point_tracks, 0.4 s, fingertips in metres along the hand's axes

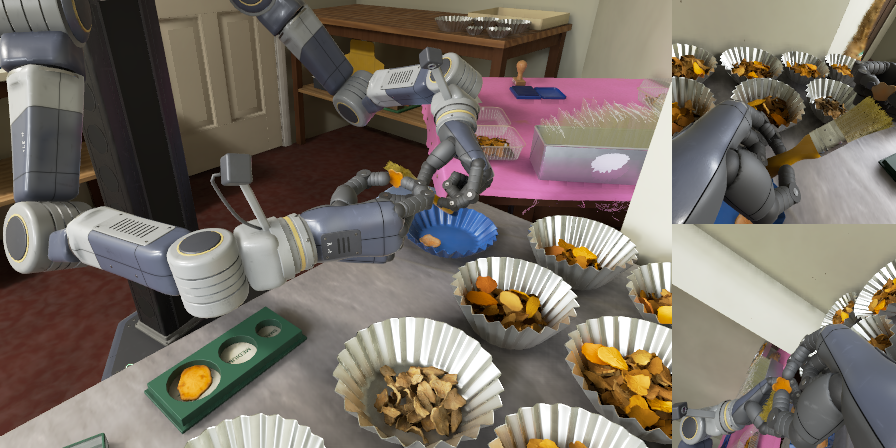R 73 -53 544, 48 -55 68, 88 23 -42, 5, tips 18 33 106, 18 60 108, 7 45 64, -10 42 58, -22 41 52. L 132 -23 647, -58 81 -8, -63 -38 67, 4, tips 18 -33 106, 18 -58 108, 6 -45 62, -10 -43 56, -22 -42 51. Base. Camera 405, -2 -86 -51
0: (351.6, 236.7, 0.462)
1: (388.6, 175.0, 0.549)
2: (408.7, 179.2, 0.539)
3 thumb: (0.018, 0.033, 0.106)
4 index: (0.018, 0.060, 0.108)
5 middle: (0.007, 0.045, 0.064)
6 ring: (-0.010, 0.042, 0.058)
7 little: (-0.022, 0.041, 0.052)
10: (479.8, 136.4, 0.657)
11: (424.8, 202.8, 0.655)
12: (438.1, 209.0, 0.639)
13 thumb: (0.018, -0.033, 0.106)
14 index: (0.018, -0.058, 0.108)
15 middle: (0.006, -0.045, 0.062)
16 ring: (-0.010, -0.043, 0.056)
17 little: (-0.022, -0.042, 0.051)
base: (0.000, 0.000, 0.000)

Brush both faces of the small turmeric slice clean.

0: (351.5, 236.6, 0.462)
1: (390.5, 175.4, 0.548)
2: (406.6, 178.7, 0.540)
3 thumb: (0.018, 0.035, 0.105)
4 index: (0.019, 0.056, 0.106)
6 ring: (-0.010, 0.042, 0.057)
7 little: (-0.021, 0.041, 0.053)
10: (476.4, 131.7, 0.635)
11: (420.5, 201.0, 0.632)
12: (432.0, 206.4, 0.618)
13 thumb: (0.019, -0.040, 0.103)
14 index: (0.020, -0.051, 0.104)
15 middle: (0.006, -0.045, 0.063)
17 little: (-0.021, -0.041, 0.051)
